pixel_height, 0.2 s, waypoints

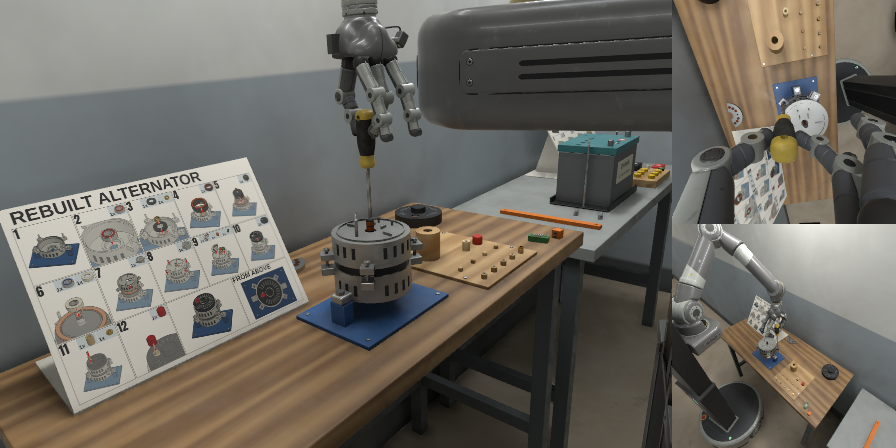R 44 119 910, 0 100 0, 55 -1 -83, 25, tips 0 -25 175, 30 95 176, 0 23 178, -30 95 176. Base. Camera 433, -2 31 95, 100 7 0

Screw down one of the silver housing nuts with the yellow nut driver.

R365123313500537500486t500528487i500500500m500457477r500500500 B500500500
